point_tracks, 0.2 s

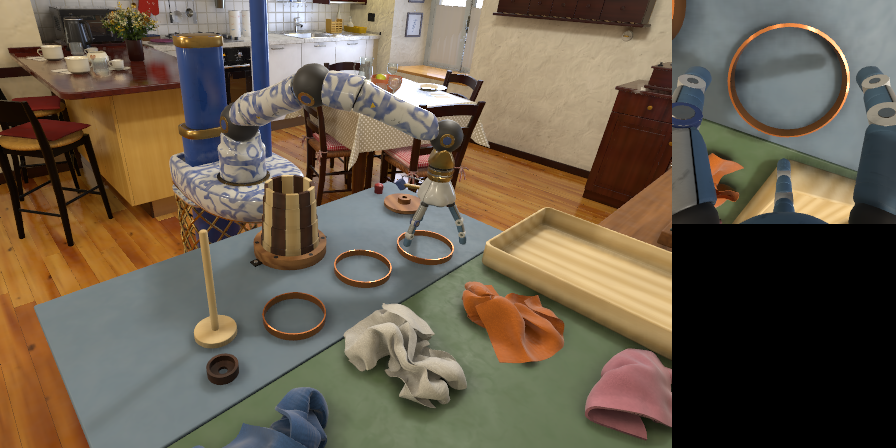R 240 20 1092, -4 87 48, 79 -27 55, 142, tips 0 -82 147, 71 41 147, -71 41 147. Base. Camera 598, 4 -87 -49
0: (436.2, 188.0, 1.034)
1: (406.9, 240.2, 1.047)
2: (449.2, 222.3, 1.137)
3: (0.000, -0.082, 0.147)
4: (0.071, 0.041, 0.147)
5: (-0.071, 0.041, 0.147)
base: (0.000, 0.000, 0.000)

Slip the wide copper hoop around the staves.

0: (433.0, 194.4, 1.049)
1: (404.2, 245.9, 1.062)
2: (446.2, 227.7, 1.152)
